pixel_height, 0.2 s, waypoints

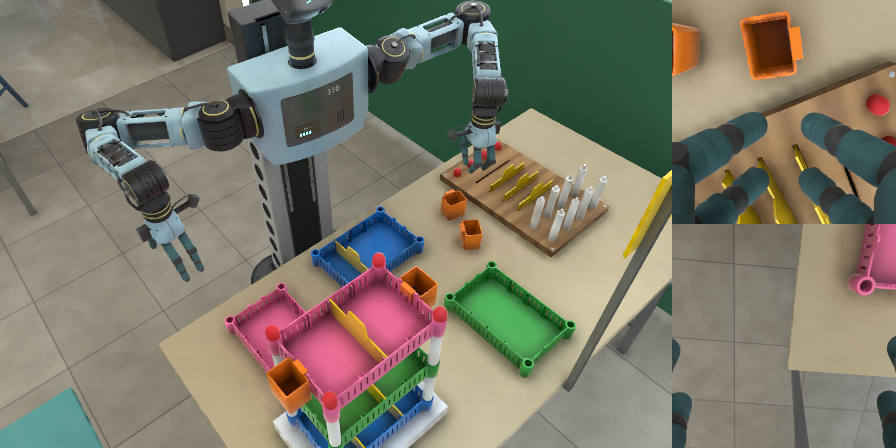R -402 943 789, 0 100 0, 70 0 -72, 112, tips 19 -66 131, 19 66 131, -19 66 131, -19 -66 131. L 320 1005 1125, -1 100 -1, -26 1 97, 18, tips 19 17 131, 19 -17 131, -19 -17 131, -19 17 131. Base. Camera 1144, -4 74 68, 100 5 0

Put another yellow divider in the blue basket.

R175254201m500500500r500500500 L496152134501475499501i500500500m500500500r500500500 B500500500
